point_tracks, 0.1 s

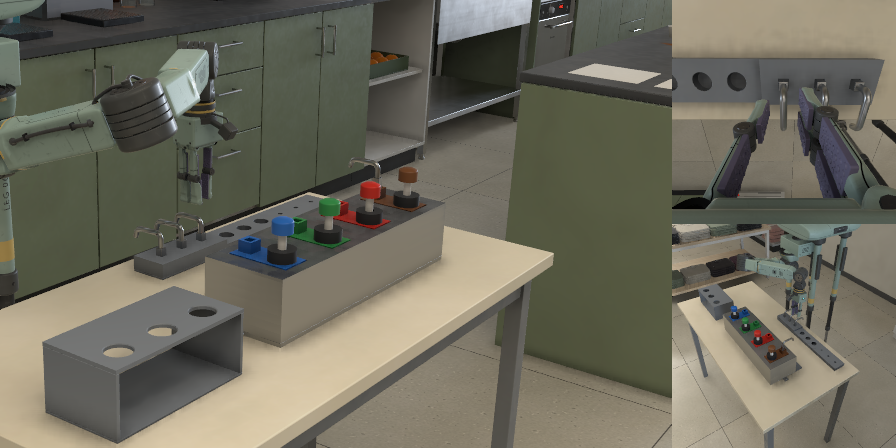R -256 -61 2091, -3 95 31, -56 24 -79, 30. Base. Camera 753, 5 -95 -32
0: (197.2, 127.3, 2.054)
1: (206.5, 187.4, 2.110)
2: (188.9, 193.1, 2.071)
base: (0.000, 0.000, 0.000)

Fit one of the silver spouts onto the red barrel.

0: (196.4, 129.3, 2.056)
1: (206.0, 189.2, 2.113)
2: (188.5, 195.0, 2.073)
